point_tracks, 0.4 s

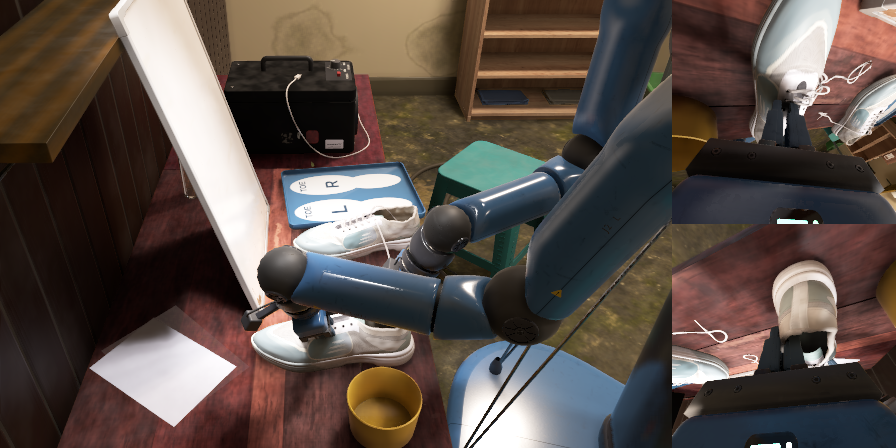R 81 163 1068, -43 70 57, -13 58 -80, 8. L -19 177 1013, 24 48 84, -14 -84 52, 10. Base. Camera 825, 1 -80 -60
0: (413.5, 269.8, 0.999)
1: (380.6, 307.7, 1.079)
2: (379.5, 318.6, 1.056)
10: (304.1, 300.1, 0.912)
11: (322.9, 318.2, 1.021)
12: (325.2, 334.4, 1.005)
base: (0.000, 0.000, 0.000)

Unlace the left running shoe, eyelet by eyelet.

0: (413.3, 270.8, 1.002)
1: (380.5, 310.1, 1.078)
2: (379.7, 317.9, 1.062)
10: (298.5, 302.7, 0.914)
11: (317.7, 320.5, 1.023)
12: (319.9, 336.8, 1.007)
